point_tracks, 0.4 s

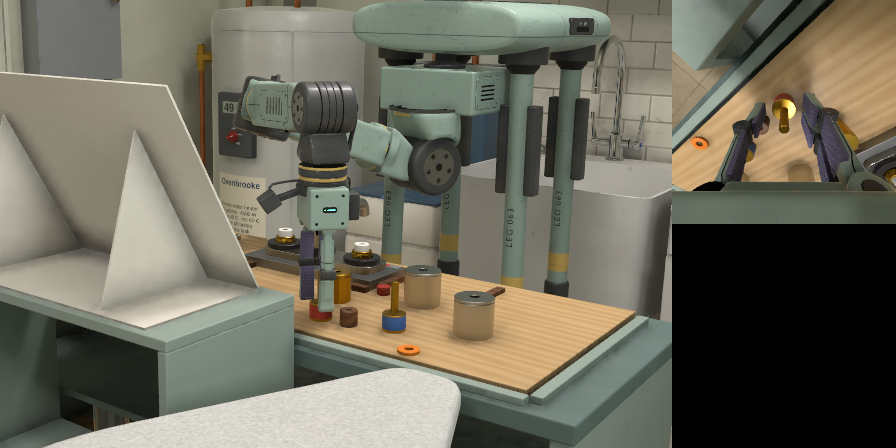R -20 91 1248, -2 98 22, -24 -22 95, 47. Camera 412, 2 -98 -22
0: (321.3, 202.9, 1.222)
1: (325.8, 298.1, 1.217)
2: (314.5, 284.0, 1.280)

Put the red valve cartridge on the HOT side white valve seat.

0: (321.0, 213.6, 1.225)
1: (325.5, 308.6, 1.219)
2: (314.2, 294.1, 1.283)
